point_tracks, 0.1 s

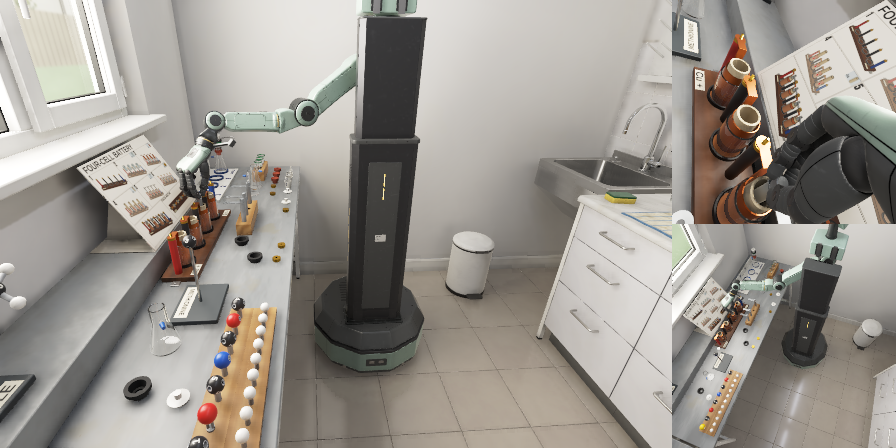R -495 -111 1275, -2 89 45, -57 36 -74, 6, tips 19 43 148, 31 66 149, 9 69 150, -13 52 68. Base. Camera 627, 1 -90 -44
0: (192.1, 159.8, 1.221)
1: (200.7, 191.2, 1.285)
2: (194.5, 193.3, 1.266)
3: (0.019, 0.043, 0.148)
4: (0.031, 0.066, 0.149)
5: (0.009, 0.069, 0.150)
6: (-0.013, 0.052, 0.068)
base: (0.000, 0.000, 0.000)

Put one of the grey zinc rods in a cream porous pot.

0: (192.3, 161.2, 1.223)
1: (200.1, 192.7, 1.284)
2: (195.3, 194.4, 1.270)
3: (0.019, 0.056, 0.144)
4: (0.029, 0.061, 0.147)
5: (0.008, 0.060, 0.146)
6: (-0.013, 0.051, 0.068)
